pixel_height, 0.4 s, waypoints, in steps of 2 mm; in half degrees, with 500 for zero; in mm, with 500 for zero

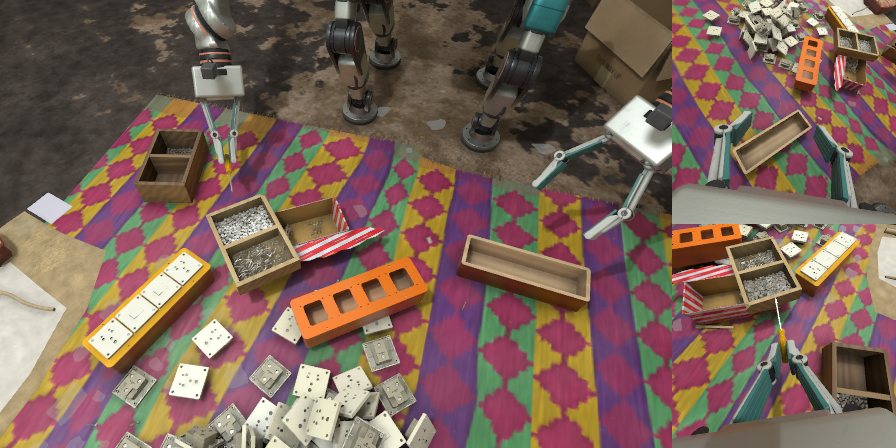R -240 656 663, 4 79 -61, -95 -15 -26, 11. L 370 546 431, -58 77 -28, -44 0 90, 104. Camera 772, -1 81 59, 100 1 0

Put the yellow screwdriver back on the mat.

R232172022510529485489 L566205113
